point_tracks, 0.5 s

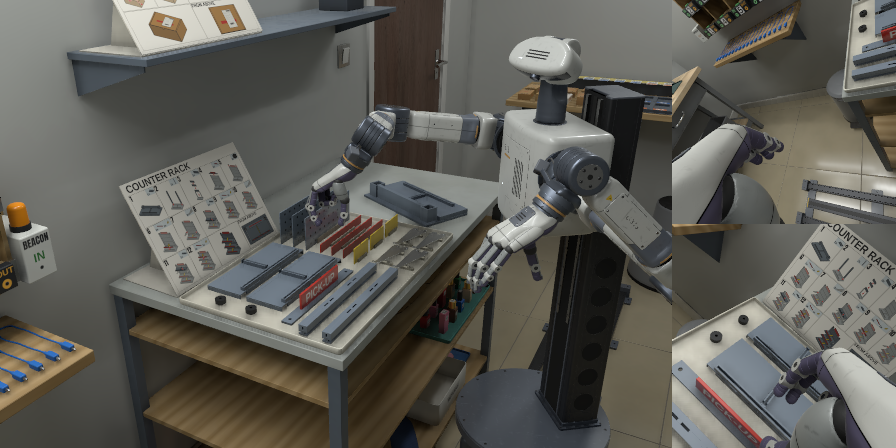R -15 -9 1521, 5 97 24, -96 -2 28, 40, tips 15 19 124, 24 74 126, 6 75 125, -10 40 66, -21 39 60. L 297 94 1131, 2 92 40, 99 -7 12, 96, tips 15 12 123, 21 -106 124, 4 -106 125, -13 -107 122, -28 -104 102. Base. Camera 791, -2 -92 -40
0: (326.1, 168.8, 1.492)
1: (340.9, 219.4, 1.513)
2: (316.5, 218.9, 1.529)
3: (0.015, 0.019, 0.124)
4: (0.024, 0.074, 0.126)
5: (0.006, 0.075, 0.125)
6: (-0.010, 0.040, 0.066)
7: (-0.021, 0.039, 0.060)
10: (510.7, 213.3, 1.083)
11: (536.0, 273.7, 1.138)
12: (472.5, 279.1, 1.124)
13: (0.015, 0.012, 0.123)
14: (0.021, -0.106, 0.124)
15: (0.004, -0.106, 0.125)
16: (-0.013, -0.107, 0.122)
17: (-0.028, -0.104, 0.102)
base: (0.000, 0.000, 0.000)

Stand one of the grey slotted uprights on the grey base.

0: (343.9, 216.2, 1.506)
1: (348.5, 268.6, 1.509)
2: (327.7, 264.2, 1.533)
3: (0.015, 0.021, 0.124)
4: (0.024, 0.073, 0.125)
5: (0.006, 0.072, 0.125)
10: (510.8, 213.3, 1.083)
11: (536.0, 273.7, 1.138)
12: (472.6, 279.0, 1.124)
